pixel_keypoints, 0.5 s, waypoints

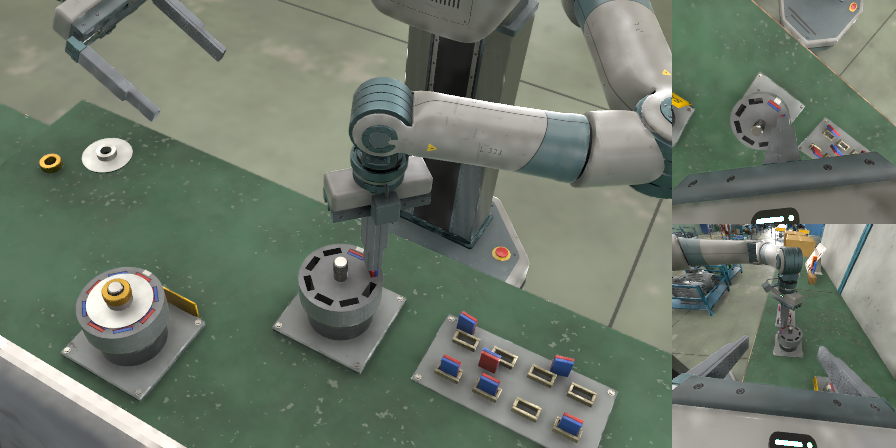R -203 -193 987, 74 66 10, -53 67 -51, 128. L 52 48 1036, 0 66 75, 97 -19 17, 0. Camera 936, 0 -66 -75

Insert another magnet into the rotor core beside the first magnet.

R279190500382237500312332500 L539477514542560512529564512
